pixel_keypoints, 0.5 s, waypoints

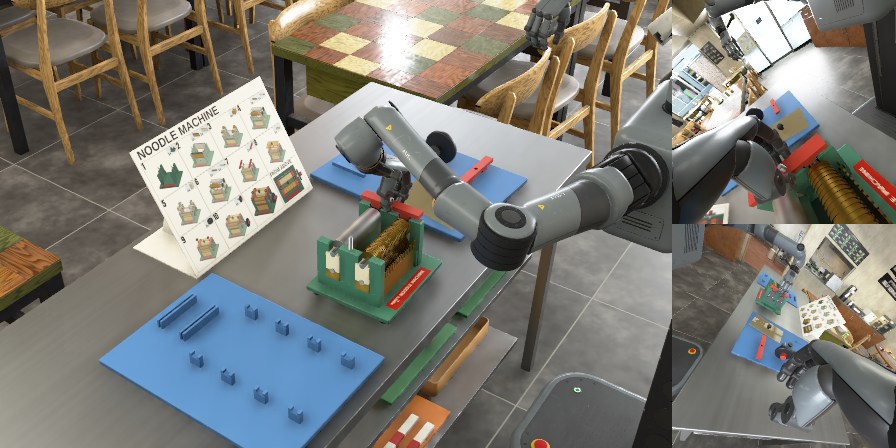R 535 -457 2146, 1 80 59, -82 35 -46, 31, tips 17 23 123, 26 70 125, 6 70 125, -15 70 121. L 118 -45 1788, 1 79 61, -60 49 -63, 17, tips 17 -31 123, 25 -65 124, 6 -65 124, -14 -63 121. Base. Camera 1172, 0 -81 -59

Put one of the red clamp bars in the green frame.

R717159500t500500500i500500500m500500500r500500500 L557400503552476506558468500t500486496i499508498m500503499r500502499 B500500500
